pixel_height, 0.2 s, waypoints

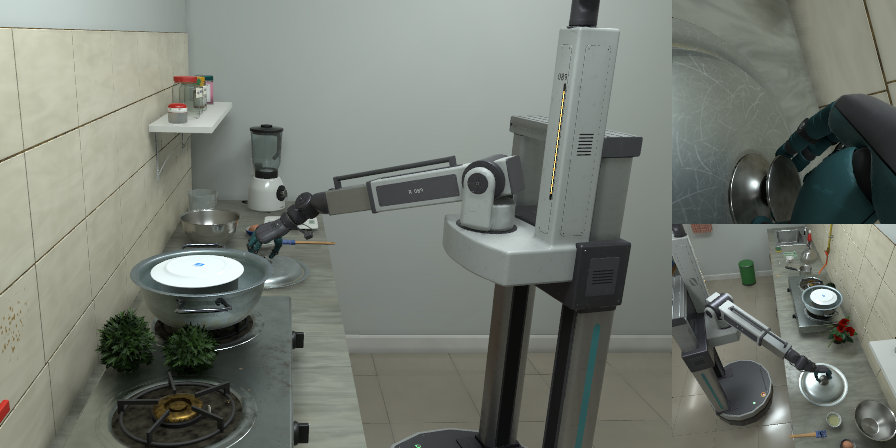R -218 697 2023, -27 90 35, -88 -9 -46, 49, tips 15 17 122, 21 80 123, 4 81 123, -12 73 120, -28 80 107. Base. Camera 756, 1 28 96, 100 -3 0

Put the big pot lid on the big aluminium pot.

R262254060500500500498t500502500i500500500m500500500r500495500l500498500 B500500500
